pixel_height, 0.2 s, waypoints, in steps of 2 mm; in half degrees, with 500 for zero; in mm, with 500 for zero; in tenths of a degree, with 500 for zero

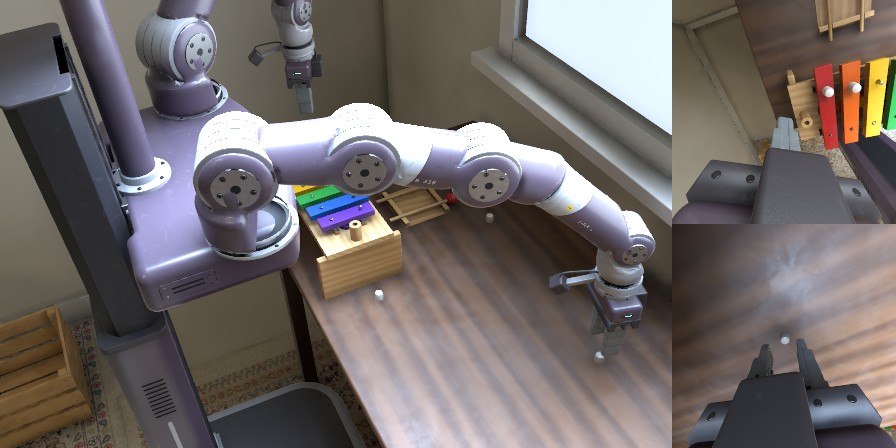R 352 965 780, 1 100 0, 11 0 -99, 36. L -145 809 1330, 0 100 0, -6 0 -100, 0. Base. Camera 1743, -7 65 76, 100 10 0

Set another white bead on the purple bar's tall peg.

R602341384 L305106467 B500500500
